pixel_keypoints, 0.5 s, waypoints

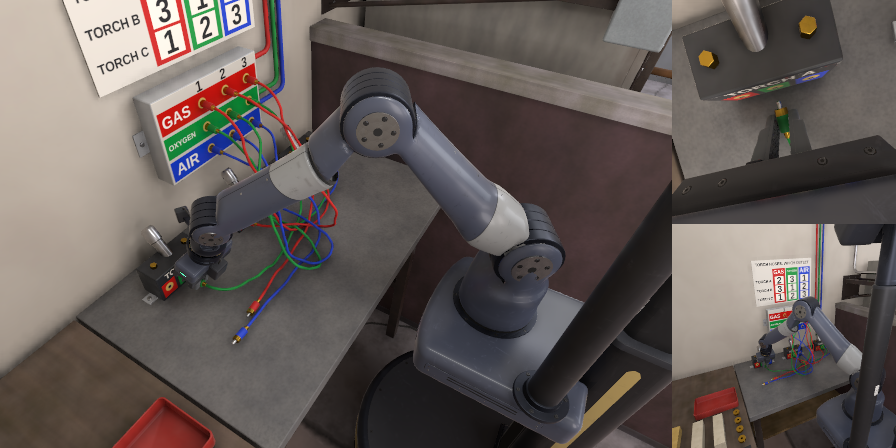R -287 117 903, -34 54 77, 50 -59 64, 15. Base. Camera 748, 3 -73 -69

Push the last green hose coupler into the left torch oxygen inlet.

R360532510352579514359569504
